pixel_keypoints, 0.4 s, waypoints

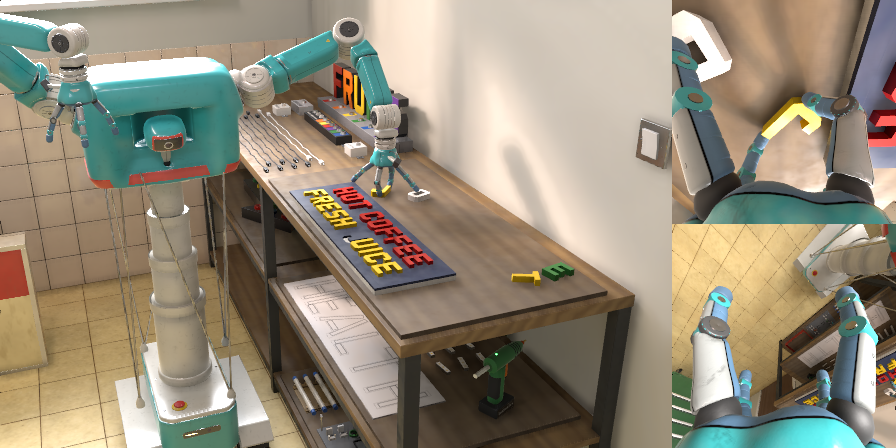R -584 -207 1802, 1 92 40, 94 -15 31, 126, tips 0 -73 123, 72 0 123, 0 72 123, -72 0 123. L 141 -102 2268, 1 92 39, -44 35 -83, 56, tips 0 34 123, 98 0 107, 0 -35 123, -98 0 106. Base. Camera 844, -2 -92 -40

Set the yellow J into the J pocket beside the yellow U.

R240288500 L548386500543450502551440497t500490498i500500500m500513497r500500500 B500500500
